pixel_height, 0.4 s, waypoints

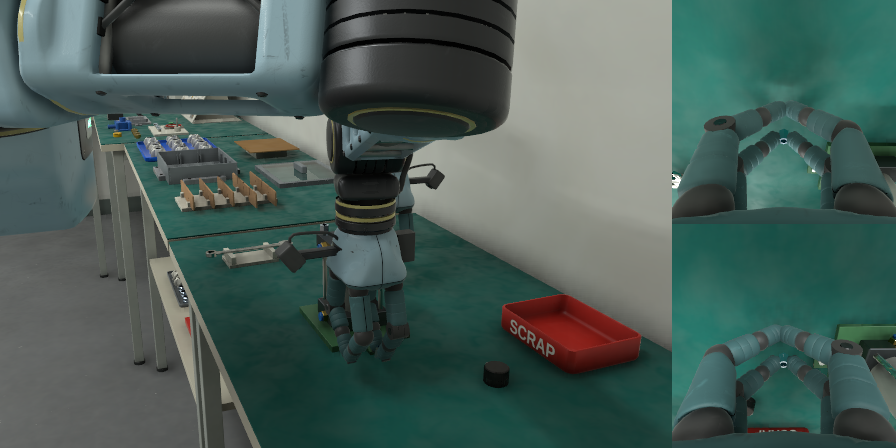R 28 325 619, 0 100 0, -36 0 93, 0, tips 19 -7 127, 19 3 125, -19 9 130, -19 -10 130. L 66 325 891, -1 100 0, 36 0 -93, 0, tips 19 7 127, 19 -5 126, -19 -10 130, -19 10 130. Base. Camera 359, 0 29 96, 100 1 0

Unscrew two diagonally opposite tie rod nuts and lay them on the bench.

R363361017500499498506t500491503i500510503m500497498r500504498 L382268017500500499518t500512504i500486504m500496500r500504501 B500500500
